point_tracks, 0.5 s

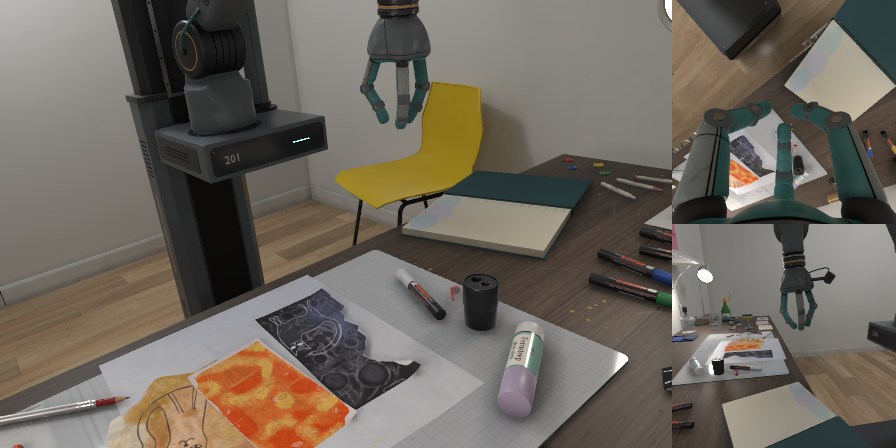R 100 -172 807, 7 88 48, 88 17 -44, 24, tips 0 -25 147, 15 9 147, -15 9 147. Camera 1117, -10 -92 -38
0: (397.4, 35.9, 0.749)
1: (385.2, 114.1, 0.816)
2: (411.0, 116.3, 0.797)
3: (0.000, -0.025, 0.147)
4: (0.015, 0.009, 0.147)
5: (-0.015, 0.009, 0.147)

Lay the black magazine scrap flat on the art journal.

0: (382.0, 53.5, 0.696)
1: (380.4, 134.1, 0.765)
2: (389.6, 137.5, 0.751)
3: (0.000, -0.011, 0.143)
4: (0.003, 0.001, 0.141)
5: (-0.003, 0.001, 0.141)
